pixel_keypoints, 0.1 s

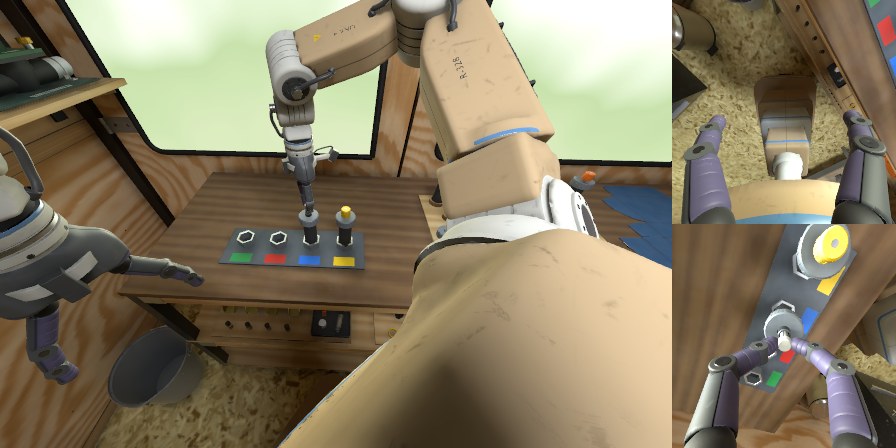R -75 -50 577, 1 71 71, 34 66 -67, 10, tips 0 -13 145, 0 14 146. L -252 122 286, 0 71 71, 62 -56 56, 126, tips 0 75 146, 0 -74 147. Base. Head -52 45. Camera 542, 0 -70 -71

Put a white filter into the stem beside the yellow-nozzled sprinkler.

R466415520470472511471479524t500508497i500487495 L220560499
